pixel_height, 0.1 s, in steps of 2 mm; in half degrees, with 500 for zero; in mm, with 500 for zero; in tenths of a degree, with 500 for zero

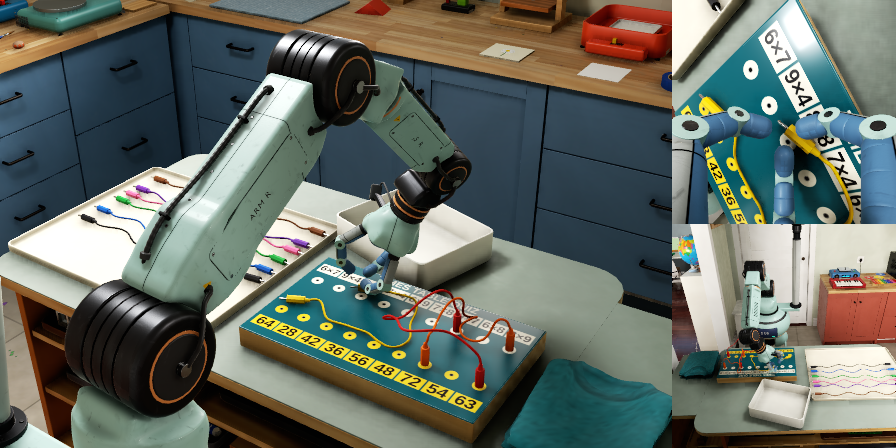R 22 807 1251, -49 87 8, 86 50 -13, 24, tips 0 -20 133, 17 10 132, -17 10 132. Base. Camera 1669, -1 49 87, 100 2 0

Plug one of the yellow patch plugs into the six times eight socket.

R360278431500499500500t500500500i500500500m500500500
